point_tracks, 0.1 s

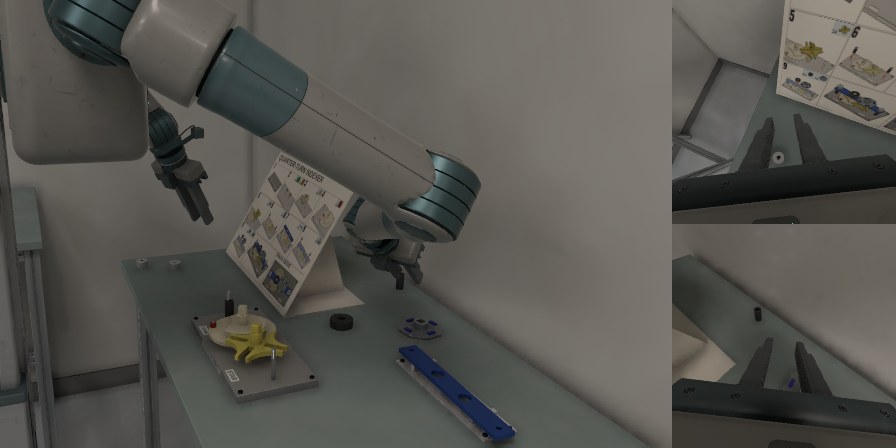R 150 105 1367, 36 44 82, 86 19 -48, 38. L -329 -18 1592, 24 74 63, 81 21 -55, 34. Base. Camera 592, 4 -95 -30
0: (389.7, 249.7, 1.269)
1: (394.1, 270.1, 1.381)
2: (419.0, 276.3, 1.353)
10: (181.5, 177.1, 1.516)
11: (208.2, 217.8, 1.577)
12: (193.0, 213.4, 1.606)
base: (0.000, 0.000, 0.000)

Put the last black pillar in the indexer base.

0: (389.6, 245.7, 1.296)
1: (392.6, 264.8, 1.409)
2: (417.4, 270.3, 1.384)
10: (181.4, 177.0, 1.516)
11: (208.2, 217.7, 1.577)
12: (192.9, 213.4, 1.606)
